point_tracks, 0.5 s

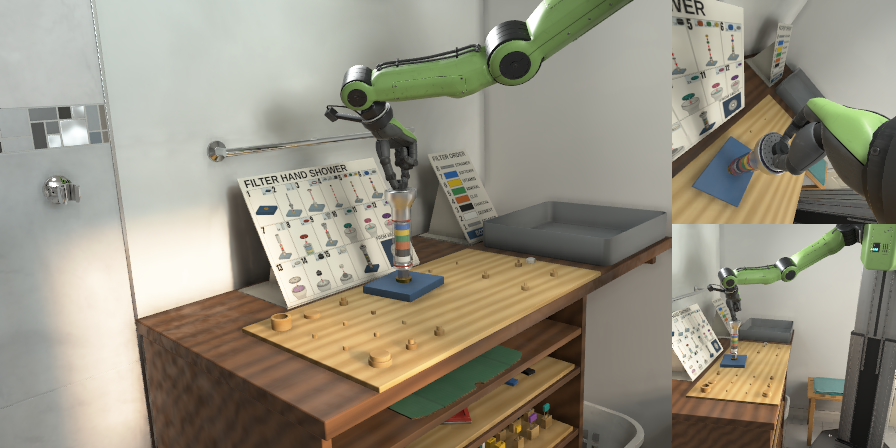R 133 -89 1251, 17 98 10, 64 -19 74, 11, tips 16 29 124, 16 65 125, 6 45 63, -11 44 56. Base. Camera 427, -6 -98 -21
0: (389.3, 123.5, 1.239)
1: (394.5, 181.6, 1.240)
2: (402.8, 179.5, 1.263)
3: (0.016, 0.029, 0.124)
4: (0.016, 0.065, 0.125)
5: (0.006, 0.045, 0.063)
6: (-0.011, 0.044, 0.056)
base: (0.000, 0.000, 0.000)

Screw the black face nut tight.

0: (390.7, 123.3, 1.238)
1: (395.8, 181.2, 1.245)
2: (401.9, 179.9, 1.258)
3: (0.017, 0.044, 0.120)
4: (0.018, 0.048, 0.120)
6: (-0.010, 0.044, 0.056)
